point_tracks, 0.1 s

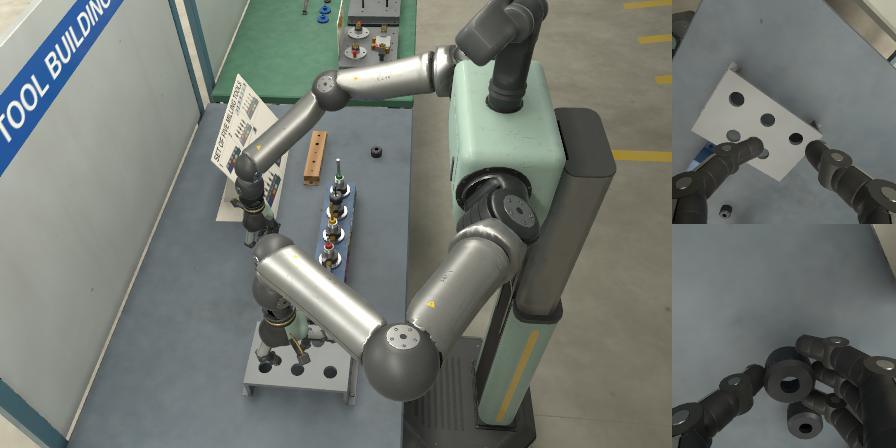R -218 50 1686, 5 66 75, 55 -64 53, 33, tips 0 -22 144, 23 18 145, 0 28 147, -23 19 145. L -95 261 1147, 4 65 76, -90 36 -26, 32, tips 0 26 145, 23 -103 129, 0 -24 146, -23 -102 129. Base. Camera 1346, -5 -66 -75
0: (255.2, 212.8, 1.596)
1: (255.7, 246.0, 1.672)
2: (266.8, 234.2, 1.700)
3: (0.000, -0.022, 0.144)
4: (0.023, 0.018, 0.145)
5: (0.000, 0.028, 0.147)
6: (-0.023, 0.019, 0.145)
10: (281.0, 321.6, 1.057)
11: (275.8, 358.1, 1.141)
12: (299.4, 347.3, 1.154)
13: (0.000, 0.026, 0.145)
14: (0.023, -0.103, 0.129)
15: (0.000, -0.024, 0.146)
16: (-0.023, -0.102, 0.129)
base: (0.000, 0.000, 0.000)

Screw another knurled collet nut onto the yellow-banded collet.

0: (264.1, 202.4, 1.564)
1: (267.3, 235.8, 1.642)
2: (272.8, 226.4, 1.665)
3: (0.000, -0.012, 0.141)
4: (0.023, 0.016, 0.144)
5: (0.000, 0.013, 0.143)
6: (-0.023, 0.016, 0.144)
10: (281.2, 321.4, 1.057)
11: (275.8, 358.0, 1.141)
12: (299.7, 347.1, 1.154)
14: (0.023, -0.103, 0.128)
